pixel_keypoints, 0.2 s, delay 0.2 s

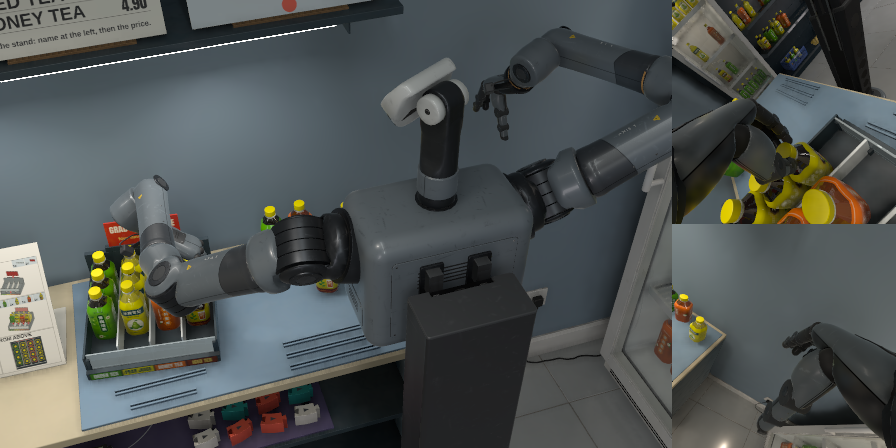R 343 -229 1728, 3 75 66, -28 -63 72, 96, tips 17 -13 122, 29 106 123, 6 107 125, -18 107 121. L -340 125 1847, 5 75 66, -100 0 7, 19, tips 17 -28 123, 25 -63 125, 6 -64 125, -14 -43 56. Camera 1476, -3 -75 -66

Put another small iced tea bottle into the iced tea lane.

R660272500t500500500 L346524501350579501360579501t502482494i499510497m500508497r500500500
